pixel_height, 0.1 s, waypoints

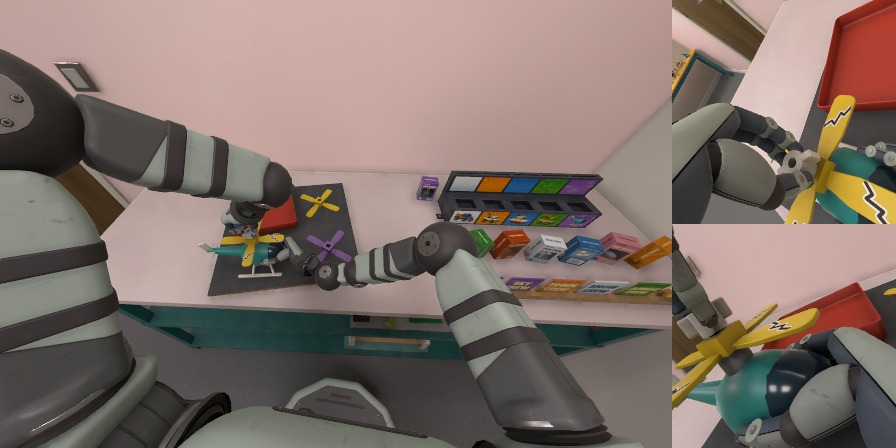R -198 517 349, -98 17 -6, -6 0 100, 66, tips 14 1 105, 17 78 105, 3 81 105, -10 76 102. L -218 435 349, 0 100 1, 91 0 -42, 12, tips 14 -26 104, 21 -51 105, 6 -51 105, -9 -36 47. Base. Head 8 49. Camera 591, 0 76 65, 100 0 0

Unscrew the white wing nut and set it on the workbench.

R264250074500500500486t500531497i499483500m500490500r501494500 L247231156499443500488t504472488i496515494m499513493r500501502 B500500500
